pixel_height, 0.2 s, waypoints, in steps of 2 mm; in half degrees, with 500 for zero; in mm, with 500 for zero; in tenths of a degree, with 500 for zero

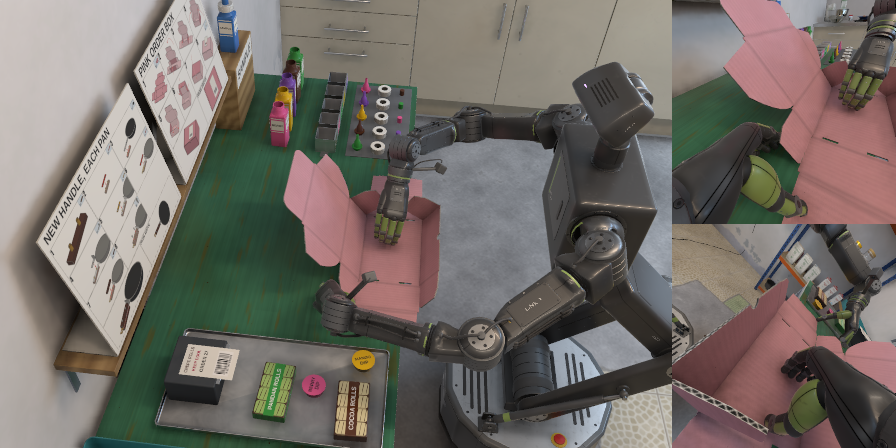R 174 1340 1275, -12 99 3, -12 1 -99, 64, tips 15 8 125, 21 86 125, 4 86 125, -12 87 122, -27 89 109. L 53 1334 1026, 42 85 32, 62 -1 -78, 86, tips 15 3 125, 21 -98 125, 4 -98 125, -12 -98 122, -27 -95 107. Base. Camera 2160, 1 72 69, 100 -2 0

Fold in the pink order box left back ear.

R391232405500500500499t500500500i500500500m500500500r500500500l500500500 L348302413500500501499i500500500m500500500r500499500l499497498 B500500500
